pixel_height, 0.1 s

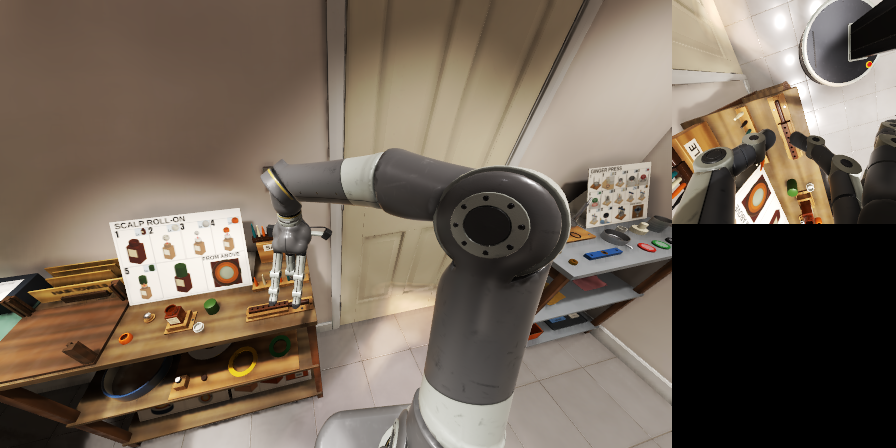R -112 507 448, 1 100 -1, -14 -1 -99, 18, tips 0 -23 175, 30 122 159, 0 18 177, -30 122 159. Base. Camera 721, 0 61 79, 100 0 0

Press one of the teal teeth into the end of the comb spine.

R280265215501487501483t500502499i500502498m500497499r500502498 B500500500
